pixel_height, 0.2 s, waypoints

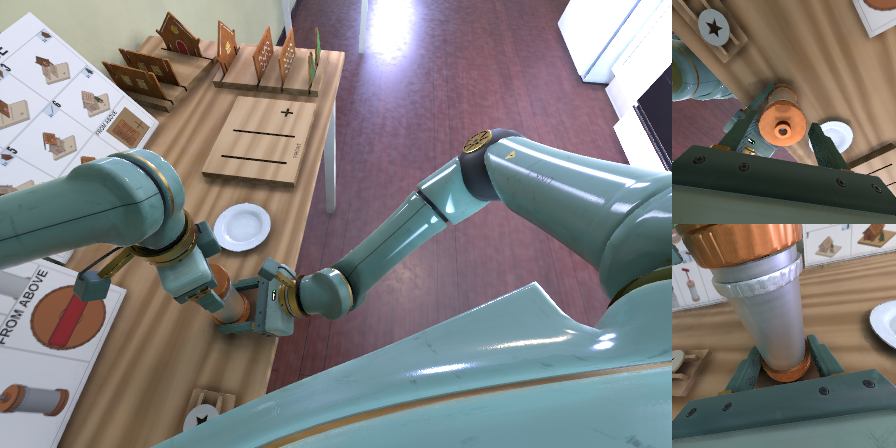R -190 568 178, -92 38 -2, -2 -1 100, 63. L -193 447 179, -1 100 0, -52 0 85, 72. Base. Camera 588, 0 85 53, 100 0 0

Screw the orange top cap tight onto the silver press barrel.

R229307021500500500490 L204280141500446500500
